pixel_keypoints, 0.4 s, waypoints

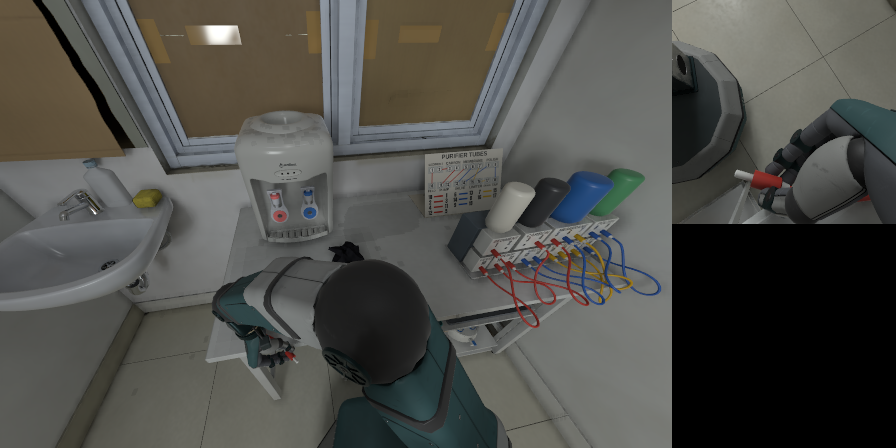R -130 337 583, 68 41 61, -60 79 13, 10, tips 15 31 124, 21 56 126, 4 56 125. Base. Camera 1397, 0 -75 -66

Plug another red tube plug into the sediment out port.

R400685430449685441444693439t502515496i499489496m500496498 B500500500
